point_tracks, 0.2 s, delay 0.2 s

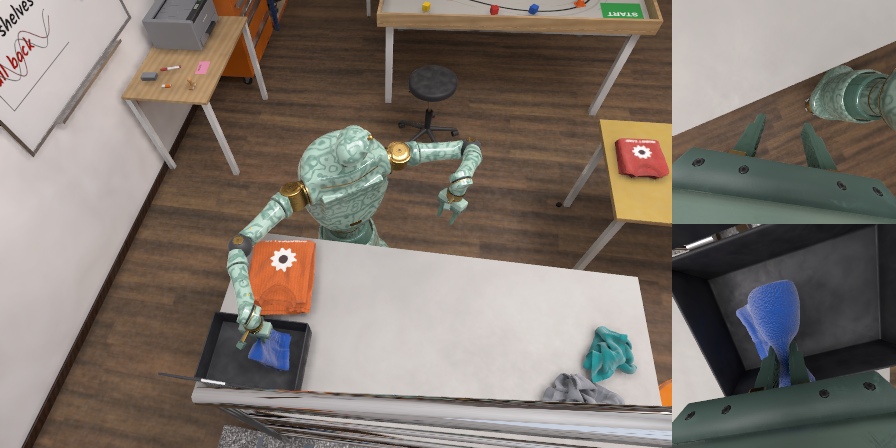R -284 438 1643, 7 61 79, -98 -12 18, 13. L 456 -27 1797, -9 66 74, -69 -58 43, 50. Base. Camera 1766, -9 -53 -85
0: (253.5, 324.7, 1.549)
1: (264.4, 339.0, 1.640)
2: (256.2, 337.5, 1.646)
10: (453.1, 196.0, 1.708)
11: (437.9, 211.7, 1.812)
12: (451.4, 221.4, 1.782)
base: (0.000, 0.000, 0.000)

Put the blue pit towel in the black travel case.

0: (247.1, 326.1, 1.579)
1: (257.8, 340.0, 1.670)
2: (251.0, 338.7, 1.676)
10: (453.1, 195.9, 1.708)
11: (437.9, 211.6, 1.812)
12: (451.4, 221.3, 1.782)
